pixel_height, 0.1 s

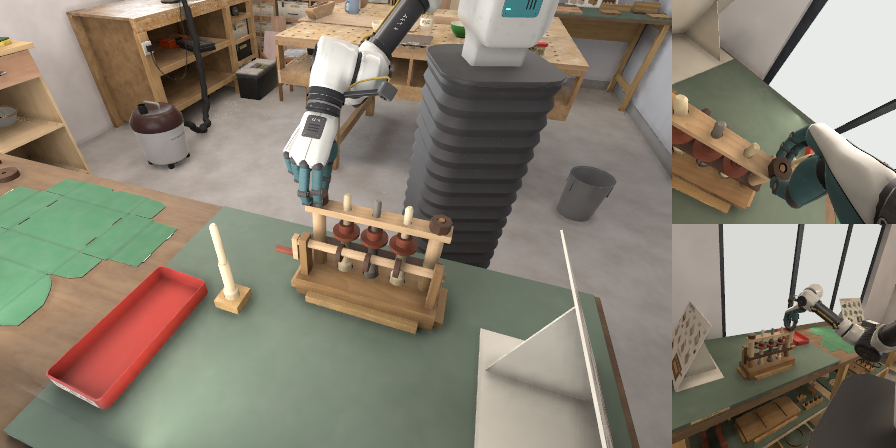R -27 376 531, -1 100 1, -35 0 -93, 26, tips 16 27 124, 24 68 125, 6 68 125, -10 42 57, -22 42 51. Base. Camera 607, 0 65 76, 100 -1 0

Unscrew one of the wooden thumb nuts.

R318192232499445499485t500519494i499491498m499490497r500501499l501499500 B500500500
